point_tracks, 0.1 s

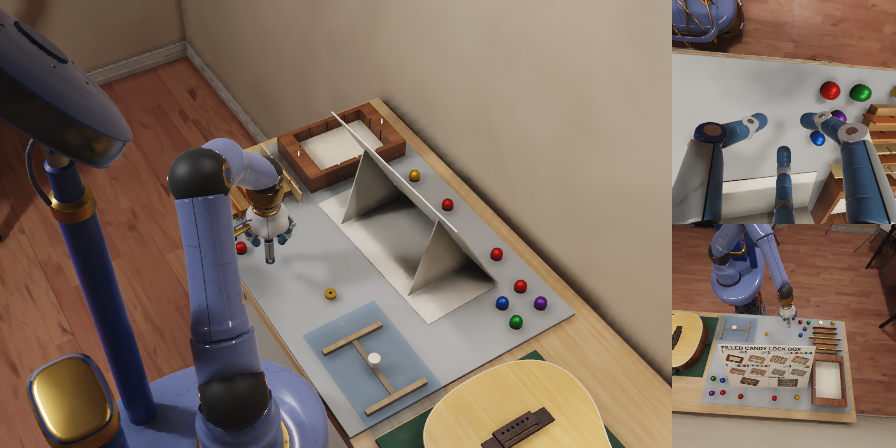R -142 48 1807, -2 56 83, -10 -83 56, 44, tips 0 -30 147, 26 15 147, -26 15 146. Base. Camera 1441, 0 -68 -73
0: (266.0, 213.6, 1.708)
1: (269.4, 258.2, 1.790)
2: (267.7, 233.1, 1.825)
3: (0.000, -0.030, 0.147)
4: (0.026, 0.015, 0.147)
5: (-0.026, 0.015, 0.146)
base: (0.000, 0.000, 0.000)

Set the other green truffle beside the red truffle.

0: (286.6, 223.4, 1.689)
1: (289.5, 269.1, 1.768)
2: (287.7, 243.8, 1.806)
